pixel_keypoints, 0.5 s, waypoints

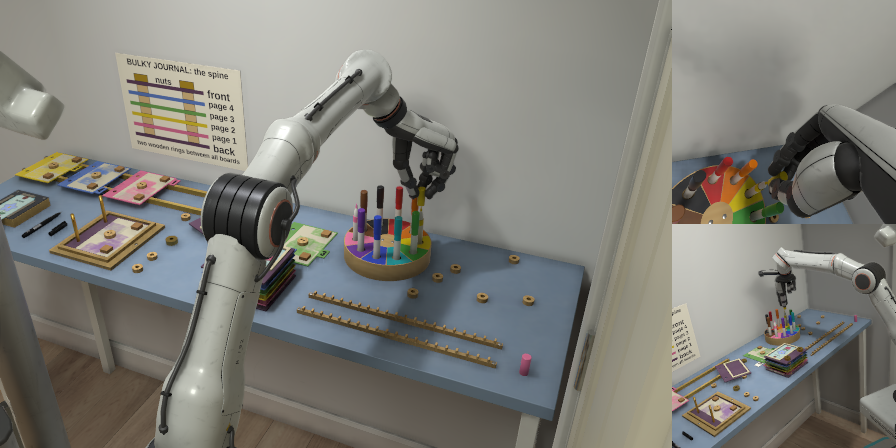R 173 -73 1356, 4 86 52, 93 -22 30, 3, tips 22 52 176, 34 74 177, 9 79 178, -15 60 80, -31 60 73. Base. Camera 811, 0 -86 -52

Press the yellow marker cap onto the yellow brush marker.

R584367504579449505587447503t501513496i498495498m499491496r500501499l501500500
